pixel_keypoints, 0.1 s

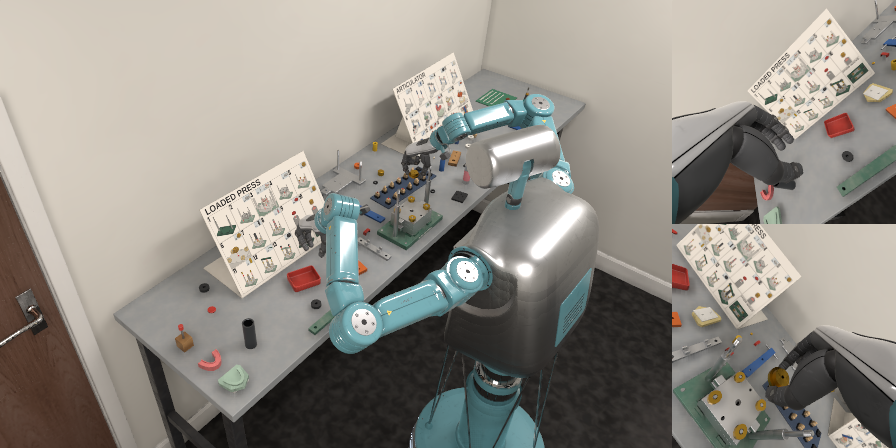R 250 -163 1988, -3 75 66, -90 -31 32, 17, tips 15 25 124, 15 68 125, 7 45 63. L -55 64 1616, 0 77 64, 75 43 -51, 30, tips 15 -24 125, 24 -69 126, 6 -69 125. Base. Camera 1388, 0 -76 -64

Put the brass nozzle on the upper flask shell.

R580394516579440516573437514t500509498i501492498m500500500 L477482500484541501472530499t500500500i500499500m500499500 B500500500
